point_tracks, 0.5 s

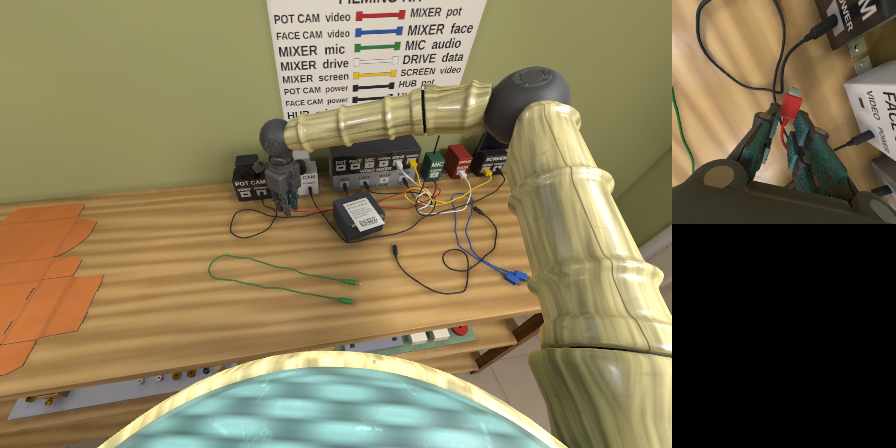R -147 -55 814, -6 63 77, 57 -62 54, 20. Base. Head 3 48. Camera 634, 0 -67 -75
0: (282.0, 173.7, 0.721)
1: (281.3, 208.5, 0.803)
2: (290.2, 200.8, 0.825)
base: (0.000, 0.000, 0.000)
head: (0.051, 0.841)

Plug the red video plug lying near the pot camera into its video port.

0: (237.7, 176.9, 0.716)
1: (245.0, 207.1, 0.810)
2: (252.0, 205.9, 0.814)
